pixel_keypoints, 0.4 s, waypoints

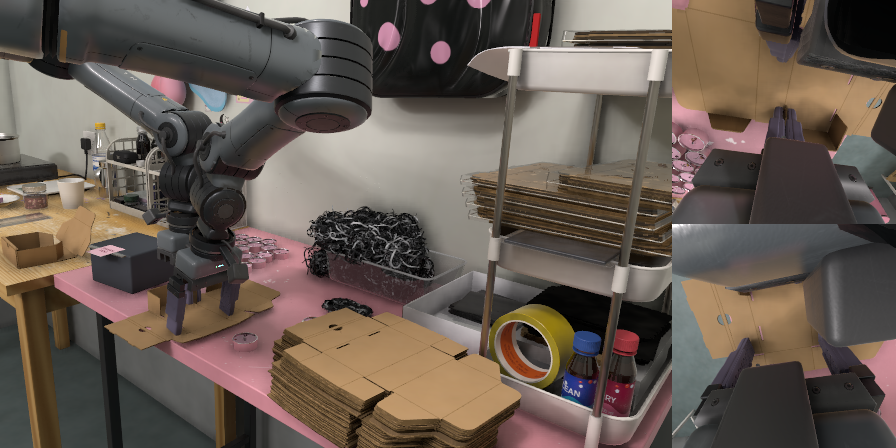R -220 149 932, -21 89 41, 65 -18 73, 93. L -260 127 1014, -3 96 26, -66 18 -73, 6. Base. Camera 415, 3 -96 -27

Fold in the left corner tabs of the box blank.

R377540499344647509390623491 L352513502349611504360606500 B500500500
